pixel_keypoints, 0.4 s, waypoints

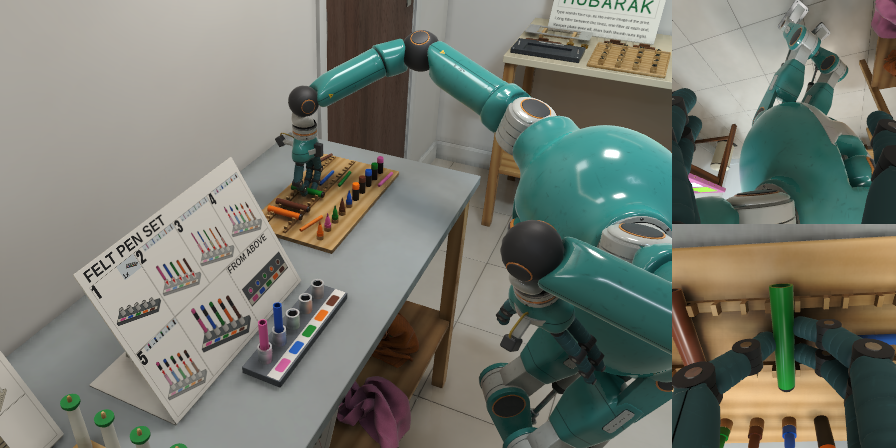R -73 -89 1658, 1 83 56, 45 -50 74, 10, tips 0 -14 145, 12 13 147, -12 13 146. L 305 171 954, 31 60 74, -68 -40 61, 126, tips 0 75 145, 12 -74 147, -12 -74 147. Base. Camera 888, 0 -83 -56

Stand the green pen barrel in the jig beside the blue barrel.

R469363485467431489471425484t500518492i500485494m500487494 L701612500 B500500500
